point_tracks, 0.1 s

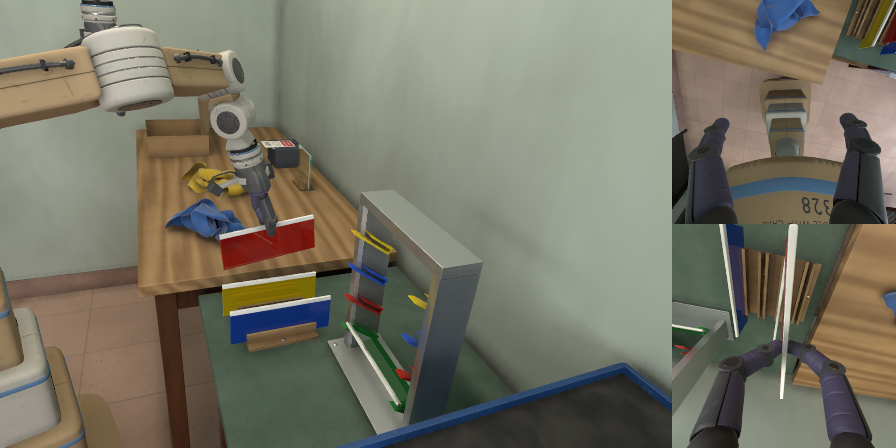R -135 10 909, 19 84 50, -49 -37 79, 0, tips 0 -7 144, 0 8 145. L -459 -251 919, -8 89 44, 60 40 -70, 126, tips 0 75 146, 0 -74 147. Base. Camera 574, 8 -89 -44
0: (251.4, 174.4, 0.849)
1: (270.0, 229.7, 0.901)
2: (266.3, 226.0, 0.917)
3: (0.000, -0.007, 0.144)
4: (0.000, 0.008, 0.145)
10: (101.2, 36.3, 0.866)
11: (119.3, 107.7, 0.868)
12: (101.3, 92.5, 0.970)
13: (0.000, 0.075, 0.146)
14: (0.000, -0.074, 0.147)
base: (0.000, 0.000, 0.000)

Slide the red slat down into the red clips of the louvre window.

0: (250.1, 177.8, 0.823)
1: (274.3, 233.2, 0.875)
2: (269.3, 230.3, 0.890)
3: (0.000, 0.020, 0.128)
4: (0.000, -0.029, 0.118)
10: (101.3, 36.3, 0.866)
11: (119.4, 107.8, 0.868)
12: (101.5, 92.5, 0.970)
